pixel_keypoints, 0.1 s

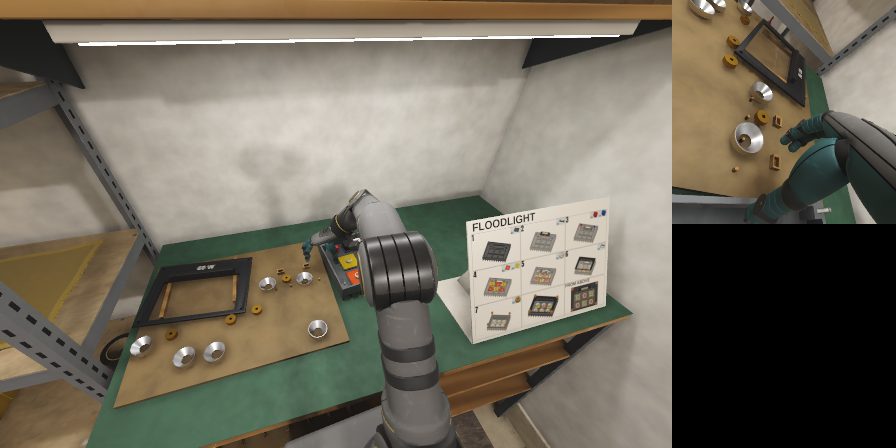R -41 100 741, -1 79 62, -99 -11 12, 70, tips 12 -2 105, 18 80 106, 4 81 105. Base. Camera 619, 0 -79 -62

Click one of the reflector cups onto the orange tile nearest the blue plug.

R453518451474572455440564458t500500500i500500500m499500500 B500500500
